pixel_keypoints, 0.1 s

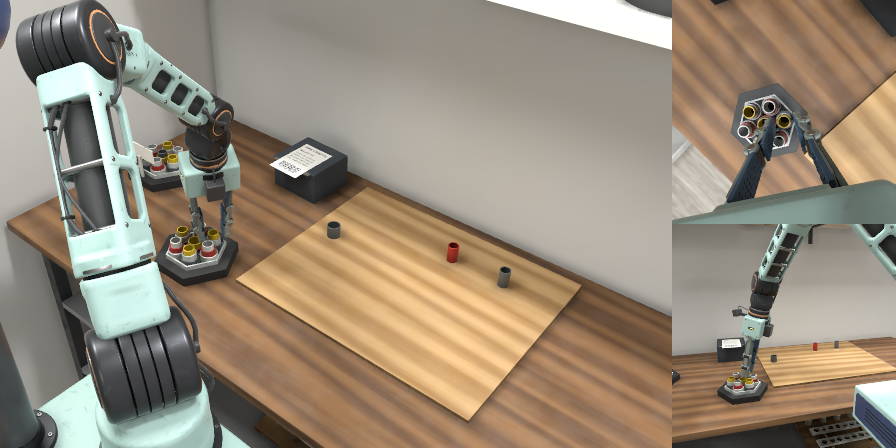R -231 7 1374, -9 65 76, 94 -20 28, 33. Base. Camera 907, 1 -80 -60

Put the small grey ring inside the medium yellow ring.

R378431494367502494395494494 B500500500
